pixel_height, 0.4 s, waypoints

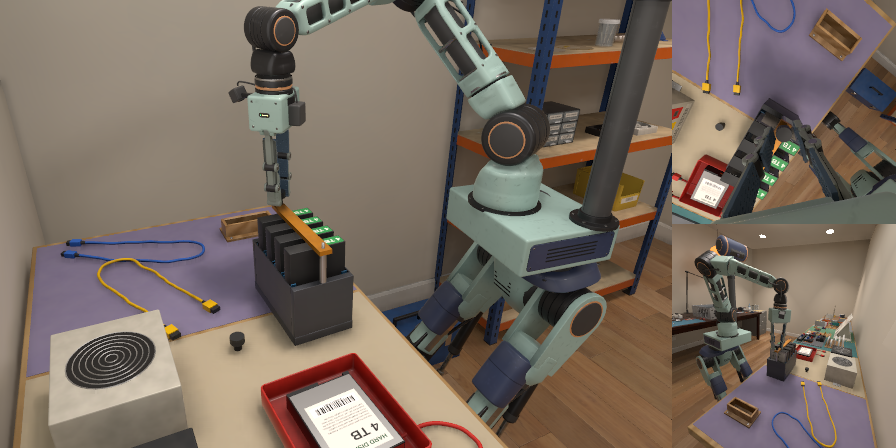R -102 362 872, 0 100 1, 27 -2 96, 34. Base. Camera 569, 1 44 90, 100 -1 0

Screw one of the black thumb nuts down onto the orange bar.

R278189206500500500466 B500500500
